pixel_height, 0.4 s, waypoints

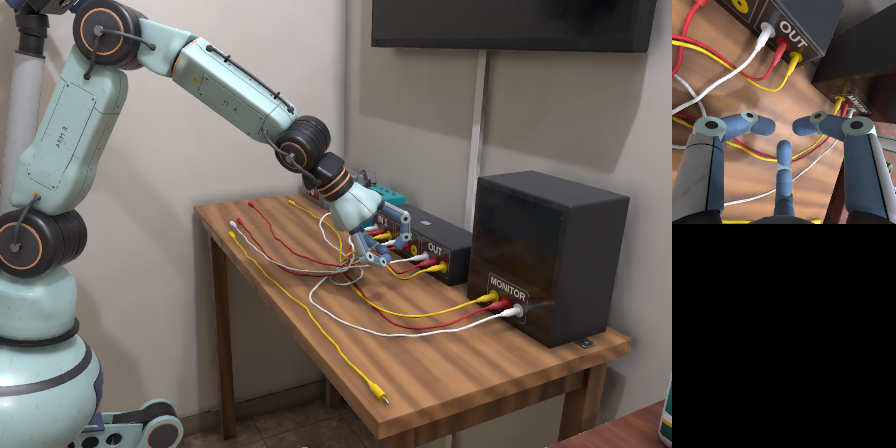R 102 356 909, 62 79 5, 42 -28 -87, 22, tips 0 -19 132, 16 10 132, -17 10 132. Base. Camera 436, 0 31 95, 100 -1 0

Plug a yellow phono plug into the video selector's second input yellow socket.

R385285073499555512501t500500500i501500500m500500500 B500500500
